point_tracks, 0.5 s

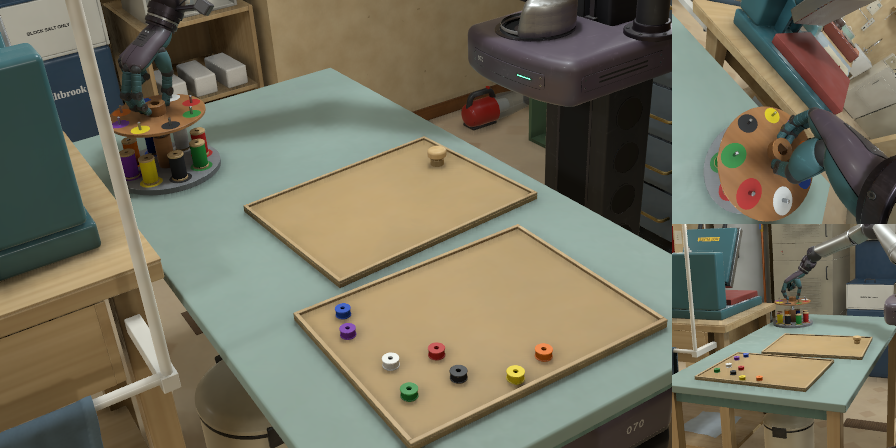R -330 -219 1586, 10 85 51, -71 42 -57, 30, tips 15 25 124, 24 70 125, 6 70 125, -10 43 56, -22 42 51. Base. Camera 1501, -10 -86 -51
0: (139.8, 39.3, 1.525)
1: (165.2, 98.0, 1.600)
2: (142.4, 107.4, 1.572)
3: (0.015, 0.025, 0.124)
4: (0.024, 0.070, 0.125)
5: (0.006, 0.070, 0.125)
6: (-0.010, 0.043, 0.056)
7: (-0.022, 0.042, 0.051)
base: (0.000, 0.000, 0.000)

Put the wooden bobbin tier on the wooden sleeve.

0: (141.5, 47.5, 1.532)
1: (163.3, 107.0, 1.603)
2: (147.3, 113.7, 1.583)
3: (0.016, 0.045, 0.119)
4: (0.022, 0.060, 0.123)
5: (0.006, 0.060, 0.122)
7: (-0.021, 0.042, 0.051)
